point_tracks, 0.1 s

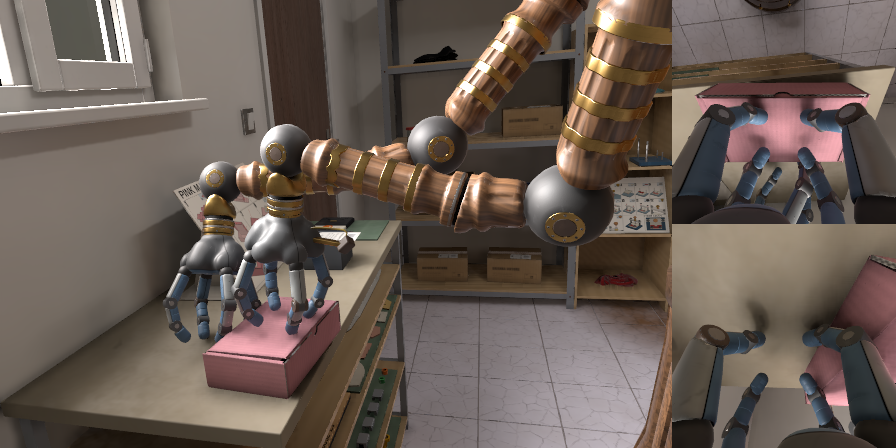R -229 200 951, -3 99 -13, 52 -10 -85, 78, tips 0 -49 179, 49 0 178, 0 49 179, -49 0 178. L -92 153 894, -5 95 30, 41 29 -86, 70, tips 0 45 179, 45 0 179, 0 -45 179, -45 0 179. Base. Camera 454, -8 -96 -25
0: (215.3, 266.3, 0.967)
1: (203.4, 329.3, 0.993)
2: (220.3, 333.5, 0.910)
3: (0.000, -0.049, 0.179)
4: (0.049, 0.000, 0.178)
5: (0.000, 0.049, 0.179)
6: (-0.049, 0.000, 0.178)
10: (283.5, 246.4, 0.858)
11: (290.7, 323.2, 0.855)
12: (274.1, 300.3, 0.933)
13: (0.000, 0.045, 0.179)
14: (0.045, 0.000, 0.179)
15: (0.000, -0.045, 0.179)
16: (-0.045, 0.000, 0.179)
base: (0.000, 0.000, 0.000)

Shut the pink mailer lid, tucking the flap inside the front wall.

0: (215.3, 265.2, 0.967)
1: (203.1, 328.1, 0.993)
2: (220.3, 332.4, 0.910)
5: (0.002, 0.049, 0.179)
10: (283.9, 247.3, 0.859)
11: (290.8, 324.0, 0.856)
12: (274.2, 300.9, 0.934)
13: (0.000, 0.044, 0.179)
